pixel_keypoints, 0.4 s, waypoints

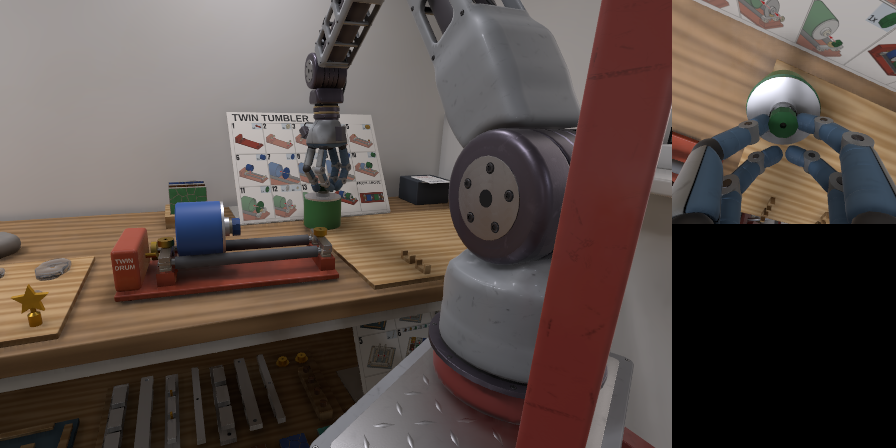R -18 -90 938, 2 97 23, 70 -18 69, 23, tips 18 -20 146, 18 19 146, -18 9 143, -18 -10 144. Base. Camera 290, 3 -96 -28

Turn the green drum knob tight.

R487364498479442513491443478t500509497i500490497m500500500r500500500 B500500500
